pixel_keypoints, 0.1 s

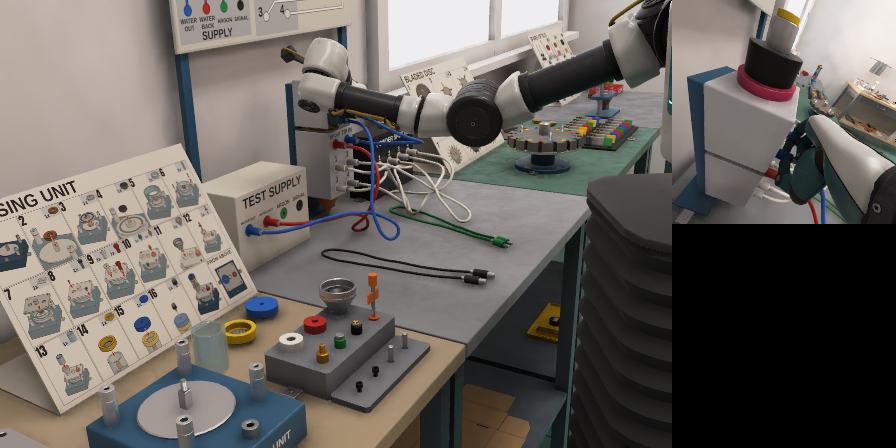R 13 -216 1537, -7 76 64, 56 -50 66, 1, tips 16 35 105, 18 58 107, 7 45 62, -10 43 56, -22 42 51. Base. Camera 548, -4 -94 -34

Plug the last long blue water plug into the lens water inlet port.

R505276502499351504504347501t505520489i505479483m500500500r500500500l501500500 B500500500
